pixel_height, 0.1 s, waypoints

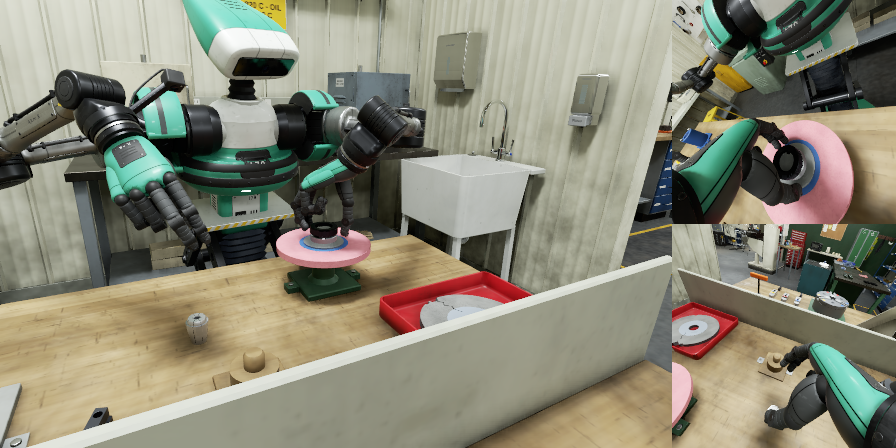R -192 185 510, 38 91 19, 46 -1 -89, 68, tips 15 5 125, 23 88 126, 6 88 125, -10 40 66, -22 39 59. L -14 244 701, 0 100 0, 91 0 -43, 62, tips 15 -8 124, 24 -85 126, 6 -85 125, -10 -40 66, -22 -39 59. Base. Camera 365, 1 33 95, 100 -2 0

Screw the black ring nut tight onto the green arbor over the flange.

R191226181500500500501t500500500i500500500m500500500r500500499l500500500 L335223120500500500501t500501500i500500500m500501500r500501499l501500499 B500500500
